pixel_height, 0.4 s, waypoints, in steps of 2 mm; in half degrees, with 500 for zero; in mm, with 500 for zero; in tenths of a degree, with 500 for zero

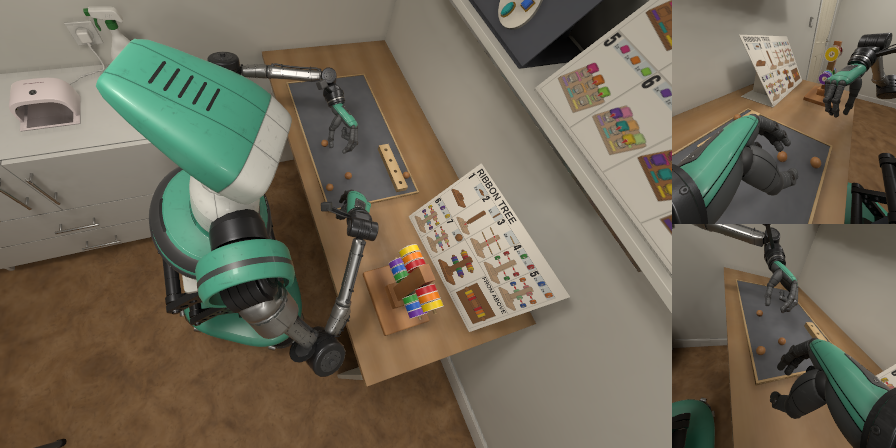R 130 874 469, -25 94 21, 34 -12 93, 34, tips 15 23 124, 23 71 125, 7 71 125, -10 40 66, -22 39 59. L 120 862 699, -21 74 -64, -90 11 42, 34, tips 15 -22 124, 24 -72 125, 6 -71 125, -10 -40 66, -21 -39 59. Base. Camera 1783, 12 90 43, 99 -13 0

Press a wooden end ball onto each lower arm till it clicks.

R331177438480480468499t500500500i500500500m500500500r500500500l500500500 L325134432526521491499t500500500m500499501r500500500l500500500 B500500500
